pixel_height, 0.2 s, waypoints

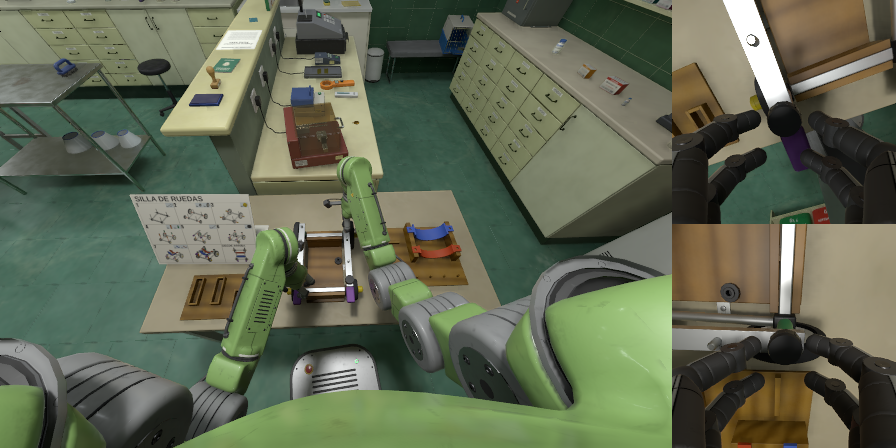R 52 675 454, 1 100 1, -10 -1 100, 37, tips 18 -26 146, 18 26 147, -18 26 147, -18 -26 147. L -125 674 222, 0 100 -1, 94 0 -35, 39, tips 19 27 146, 18 -27 146, -18 -23 146, -18 23 146. Base. Head -8 56. Camera 821, 0 83 56, 100 0 0

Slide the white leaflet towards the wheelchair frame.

R349223146t501500501i500500500m500500500r500500500 L294285147500500500498t499499500i500501500m500497501r500503500 B500500500 E500500
